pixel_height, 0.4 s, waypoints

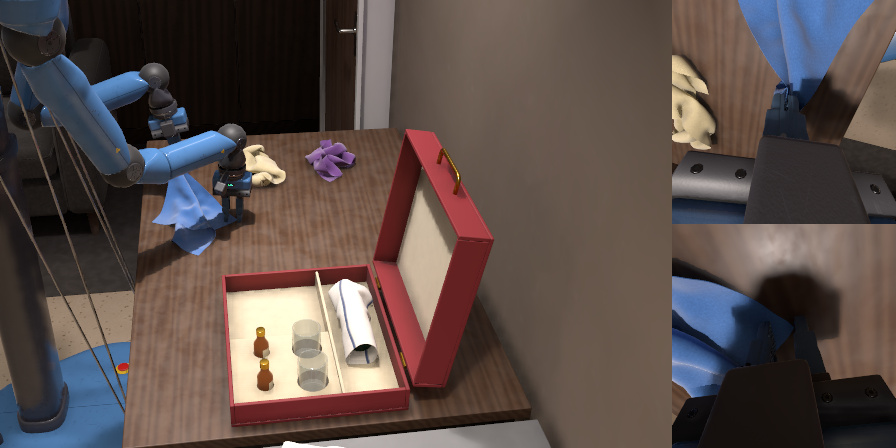R -251 1159 1884, -3 100 1, 100 3 -4, 23. L -400 1050 2008, 20 98 -1, -97 20 -12, 2. Base. Camera 1172, 1 53 85, 100 -1 0

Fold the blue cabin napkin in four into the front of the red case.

R232216009500500501494 L179155122500500500498 B500499500
